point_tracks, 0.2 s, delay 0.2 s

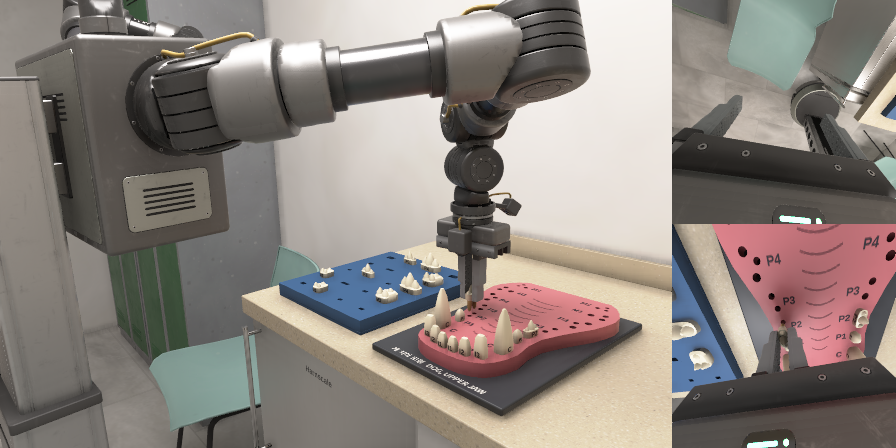R 226 113 881, 5 97 23, 66 14 -73, 12. L -352 -180 1412, 5 97 23, 65 14 -75, 110. Base. Camera 400, -5 -97 -23
0: (471.6, 220.7, 0.853)
1: (462.7, 288.6, 0.893)
2: (479.2, 293.2, 0.869)
10: (197.7, 109.4, 1.384)
11: (214.3, 156.7, 1.364)
12: (191.8, 154.3, 1.461)
base: (0.000, 0.000, 0.000)

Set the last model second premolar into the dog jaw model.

0: (471.2, 221.5, 0.854)
1: (465.5, 290.2, 0.889)
2: (475.8, 293.1, 0.875)
10: (197.6, 109.6, 1.385)
11: (214.2, 156.8, 1.364)
12: (191.7, 154.5, 1.461)
